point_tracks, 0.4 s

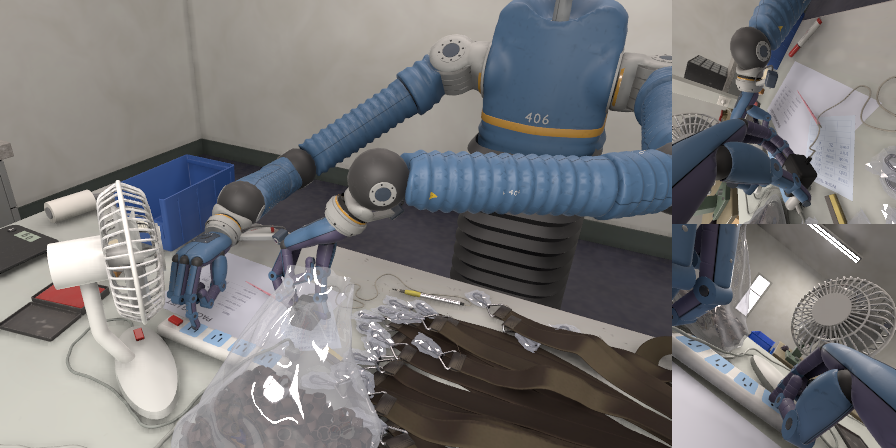R -226 157 814, -12 99 -12, -39 -15 -91, 0, tips 22 47 90, 15 42 142, 6 35 80, -9 31 71. L -43 127 790, -10 98 19, 89 17 -42, 41, tips 14 -11 145, 23 -68 143, 6 -67 143, -9 -34 58. Camera 1300, 2 -89 -46
0: (206.6, 246.5, 0.828)
1: (199.6, 319.7, 0.823)
2: (191.7, 320.0, 0.805)
3: (0.022, 0.047, 0.090)
4: (0.015, 0.042, 0.142)
5: (0.006, 0.035, 0.080)
6: (-0.009, 0.031, 0.071)
10: (314.5, 229.1, 0.768)
11: (324.6, 308.1, 0.777)
12: (291.0, 298.9, 0.803)
13: (0.014, -0.011, 0.145)
14: (0.023, -0.068, 0.143)
15: (0.006, -0.067, 0.143)
16: (-0.009, -0.034, 0.058)

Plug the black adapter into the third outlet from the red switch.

0: (206.2, 251.5, 0.830)
1: (199.5, 324.6, 0.826)
2: (191.6, 325.0, 0.807)
4: (0.014, 0.045, 0.144)
5: (0.006, 0.034, 0.081)
10: (265.5, 238.0, 0.742)
11: (272.4, 318.5, 0.754)
12: (247.3, 311.2, 0.773)
13: (0.017, -0.051, 0.144)
14: (0.020, -0.045, 0.134)
15: (0.005, -0.045, 0.133)
16: (-0.009, -0.036, 0.058)
